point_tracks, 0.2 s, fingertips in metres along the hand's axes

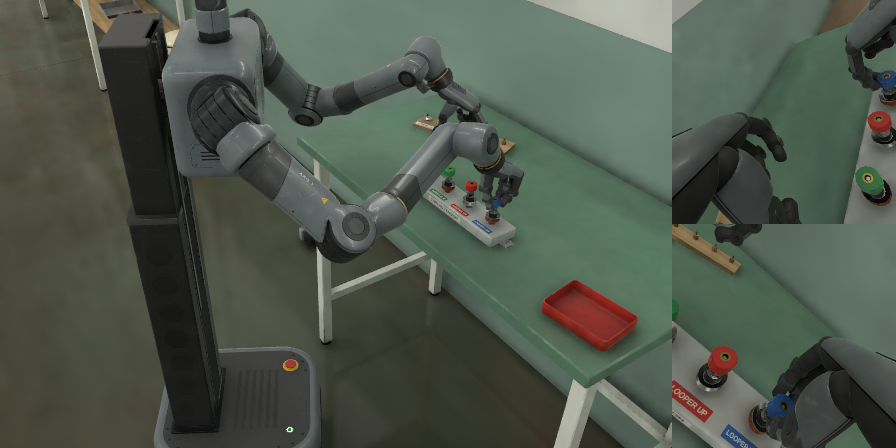R 361 -53 1538, 1 81 58, 81 -35 47, 17, tips 16 28 123, 25 63 125, 6 60 124, -13 41 57. L 307 -218 1673, 1 82 57, -99 -7 12, 24, tips 17 -18 108, 26 -74 109, 6 -44 75, -13 -40 67. Base. Camera 946, -1 -81 -58
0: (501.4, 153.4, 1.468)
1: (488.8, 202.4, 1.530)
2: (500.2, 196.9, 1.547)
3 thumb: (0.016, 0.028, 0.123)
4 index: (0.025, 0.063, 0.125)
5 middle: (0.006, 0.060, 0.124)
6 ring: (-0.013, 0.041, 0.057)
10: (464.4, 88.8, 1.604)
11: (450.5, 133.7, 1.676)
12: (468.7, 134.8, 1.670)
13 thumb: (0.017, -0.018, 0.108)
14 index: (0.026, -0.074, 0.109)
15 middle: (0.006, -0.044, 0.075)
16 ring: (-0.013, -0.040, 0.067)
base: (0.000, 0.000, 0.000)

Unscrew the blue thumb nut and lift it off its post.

0: (501.4, 153.1, 1.468)
1: (492.3, 201.5, 1.531)
2: (496.6, 197.2, 1.545)
3 thumb: (0.020, 0.065, 0.106)
4 index: (0.023, 0.041, 0.116)
5 middle: (0.006, 0.043, 0.115)
6 ring: (-0.013, 0.042, 0.057)
10: (464.3, 88.7, 1.604)
11: (450.5, 133.7, 1.676)
12: (468.6, 134.7, 1.670)
14 index: (0.027, -0.074, 0.109)
16 ring: (-0.013, -0.040, 0.066)
